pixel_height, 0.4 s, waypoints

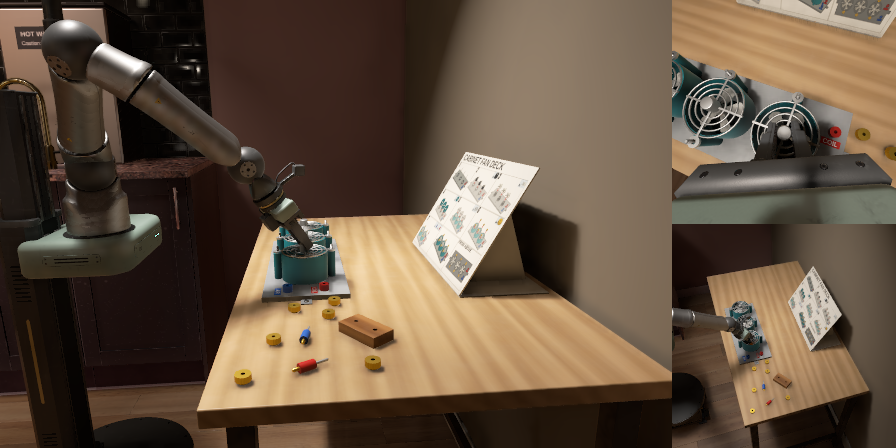R -78 280 1020, 50 82 27, 49 0 -87, 20. Camera 374, 0 23 97, 100 2 0

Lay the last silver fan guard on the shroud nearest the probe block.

R304242093500500500480
